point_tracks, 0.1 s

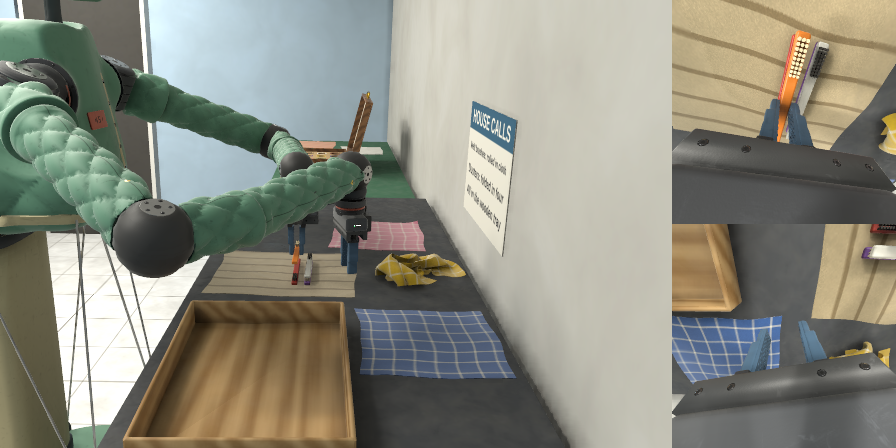R 28 89 1335, -2 96 29, -26 -29 92, 40. L -101 66 1550, -2 97 24, 100 2 1, 14. Base. Camera 1431, 2 -96 -29
0: (349.1, 211.1, 1.300)
1: (351.6, 268.1, 1.307)
2: (344.1, 258.6, 1.363)
10: (295.8, 202.9, 1.522)
11: (302.3, 248.7, 1.550)
12: (289.1, 248.5, 1.550)
base: (0.000, 0.000, 0.000)

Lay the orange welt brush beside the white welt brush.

0: (348.9, 210.9, 1.301)
1: (351.5, 267.8, 1.308)
2: (344.0, 258.3, 1.363)
10: (295.7, 202.8, 1.523)
11: (301.0, 248.6, 1.551)
12: (290.3, 248.4, 1.551)
